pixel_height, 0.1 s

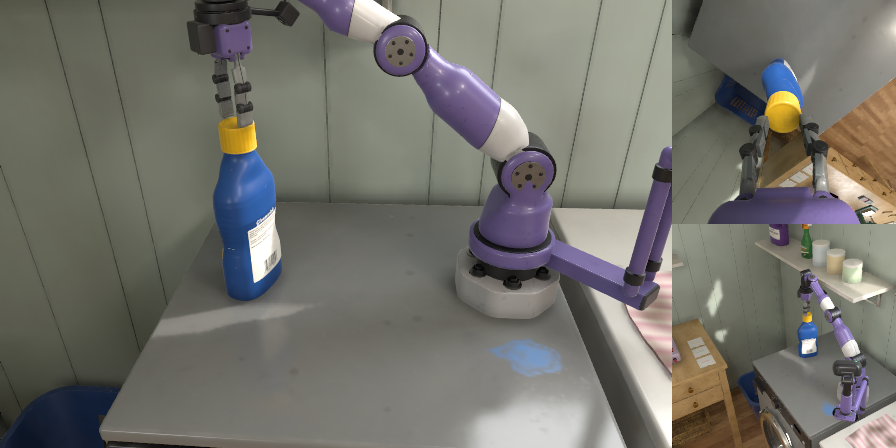R -142 246 727, 0 100 0, 61 0 -79, 38. Camera 529, -1 50 86, 100 3 0

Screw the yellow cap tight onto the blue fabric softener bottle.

R234110283500500500503
